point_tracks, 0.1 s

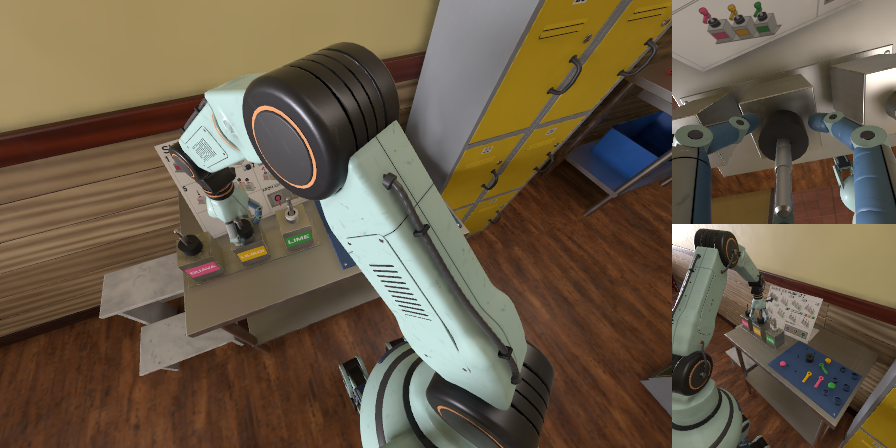R -249 9 682, 0 55 84, 92 33 -21, 58, tips 0 -37 146, 32 19 147, -32 18 147. Base. Head -21 57. Camera 703, 0 -55 -84
0: (224.9, 198.1, 0.581)
1: (228.9, 221.8, 0.690)
2: (253.6, 231.4, 0.673)
3: (0.000, -0.037, 0.146)
4: (0.032, 0.019, 0.147)
5: (-0.032, 0.018, 0.147)
base: (0.000, 0.000, 0.000)
head: (-0.371, 0.991)

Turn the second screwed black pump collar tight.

0: (225.0, 198.1, 0.582)
1: (227.6, 223.3, 0.688)
2: (255.0, 229.9, 0.676)
3: (0.000, -0.038, 0.146)
4: (0.033, 0.019, 0.147)
5: (-0.033, 0.019, 0.147)
